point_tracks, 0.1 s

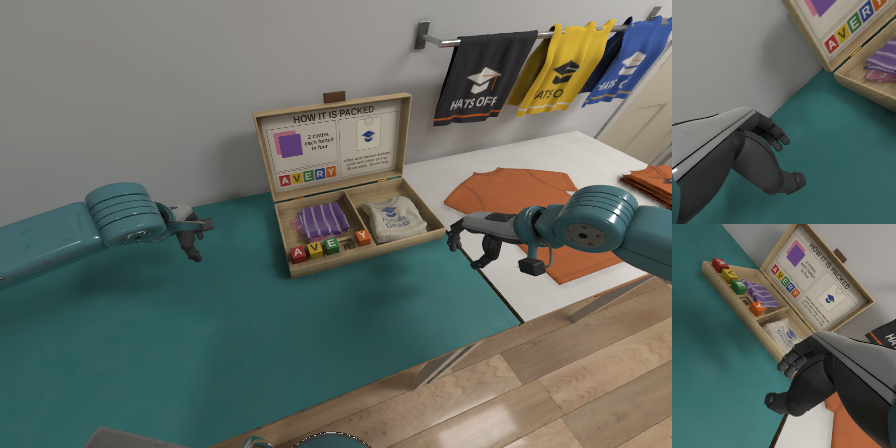R 271 64 529, -1 68 73, -48 -64 60, 37, tips 15 21 124, 21 73 125, 4 73 125. L -303 47 549, 0 69 73, 36 68 -64, 48, tips 15 -15 124, 21 -78 125, 4 -78 125. Base. Head 10 47. Camera 1327, 0 -69 -73
0: (490.5, 212.7, 0.442)
1: (475.5, 263.5, 0.512)
2: (454.1, 243.9, 0.546)
3: (0.015, 0.021, 0.124)
4: (0.021, 0.073, 0.125)
5: (0.004, 0.073, 0.125)
10: (169.4, 203.5, 0.462)
11: (195.6, 256.4, 0.527)
12: (195.5, 233.6, 0.571)
13: (0.015, -0.015, 0.124)
14: (0.021, -0.078, 0.125)
15: (0.004, -0.078, 0.125)
base: (0.000, 0.000, 0.000)
head: (0.169, 0.815)

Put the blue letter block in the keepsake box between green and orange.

0: (490.4, 212.7, 0.442)
1: (475.4, 263.4, 0.513)
2: (454.0, 244.0, 0.547)
10: (143.7, 207.3, 0.458)
11: (173.6, 260.1, 0.523)
12: (174.6, 236.8, 0.567)
13: (0.016, -0.015, 0.124)
